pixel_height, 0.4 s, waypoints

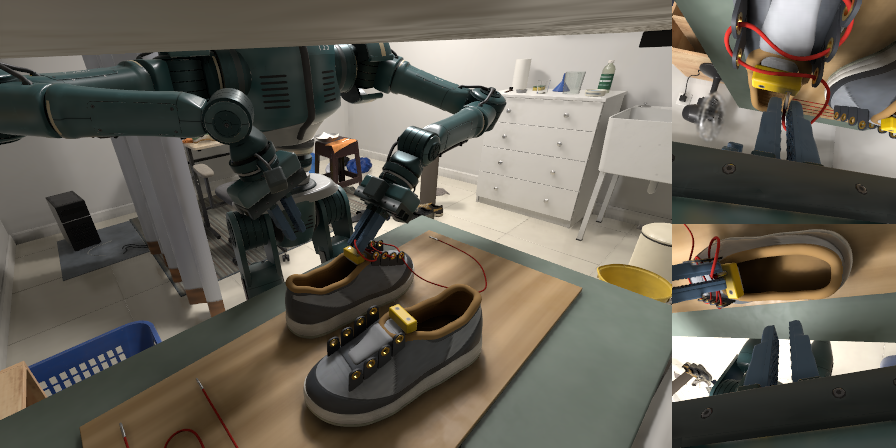R -86 262 515, 29 94 19, -69 35 -63, 12. L 23 306 534, -57 71 -41, 59 1 -81, 7. Base. Camera 447, -2 45 89, 100 6 0

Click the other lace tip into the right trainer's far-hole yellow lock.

R293228185 L358240144500500500511 B500500500
